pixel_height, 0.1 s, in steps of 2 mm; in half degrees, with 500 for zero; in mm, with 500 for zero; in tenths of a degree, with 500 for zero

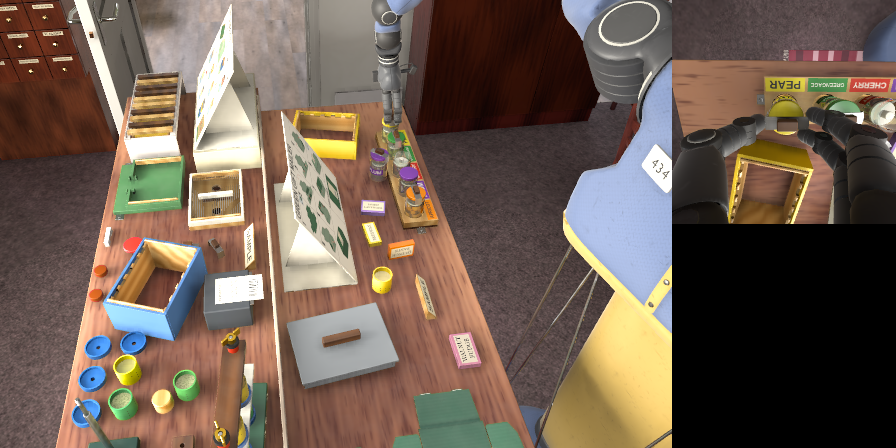R 172 1047 1513, 9 100 1, 8 0 -100, 46, tips 0 -35 176, 15 38 178, -15 30 177. Base. Camera 1956, 0 72 70, 100 0 0

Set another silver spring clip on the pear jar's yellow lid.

R389115449500500500485t500510498i500485497m500499500 B500500500
